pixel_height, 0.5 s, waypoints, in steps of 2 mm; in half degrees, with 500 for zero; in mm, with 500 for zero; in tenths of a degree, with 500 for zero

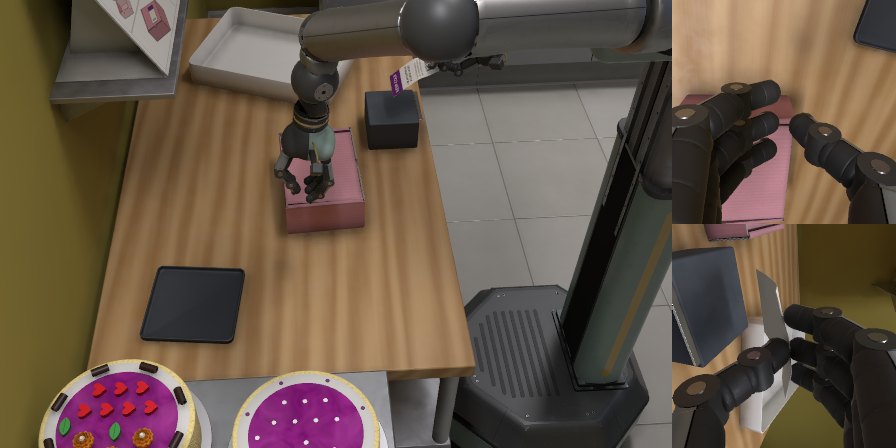R 196 979 1396, -94 34 -5, -34 -94 -2, 0, tips 0 -5 142, 23 9 147, 0 10 144, -23 9 147. L -75 986 1027, -13 99 -2, -99 -13 -10, 6, tips 0 13 145, 23 -12 147, 0 -11 147, -23 -11 146. Base. Camera 1992, -1 73 69, 100 2 0

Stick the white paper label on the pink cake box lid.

R413070506500500500500t500503498i500500500m500494498r500501500 L302185503500500500501t500501499i500500499m500500499r500499500 B500500500
